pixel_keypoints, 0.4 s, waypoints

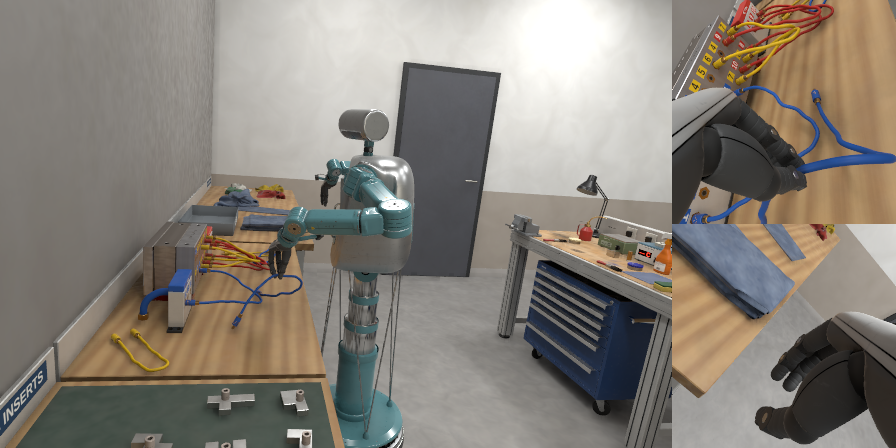R -60 -108 2294, -8 97 21, -21 -23 95, 28, tips 15 25 124, 21 69 125, 4 68 125. L -182 158 1404, -8 97 22, 64 22 -73, 0, tips 15 -38 125, 21 -49 125, 5 -51 126. Base. Camera 633, 8 -97 -22

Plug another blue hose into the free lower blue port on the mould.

R489433500t500500500i500500500m500500500 L445558488445615488441611487t507456475i497527485m500516491
